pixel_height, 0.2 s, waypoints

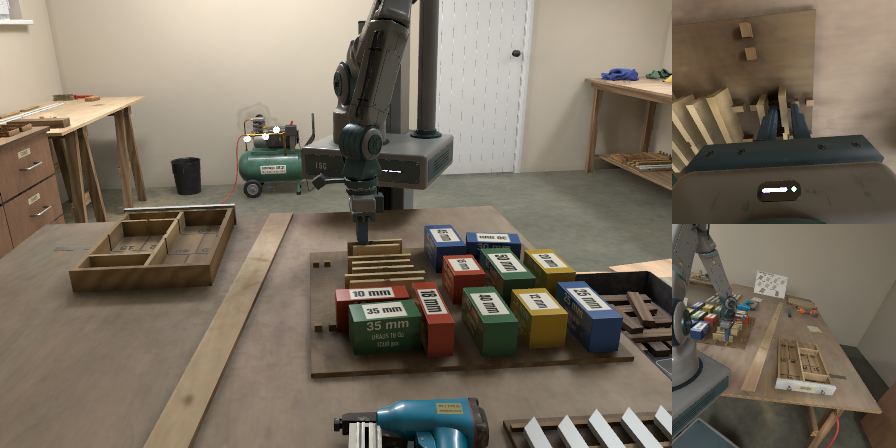R 43 446 1109, 0 100 1, -5 -1 100, 19. Base. Camera 485, -1 34 94, 100 3 0

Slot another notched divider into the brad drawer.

R361245039500500500481 B500500500
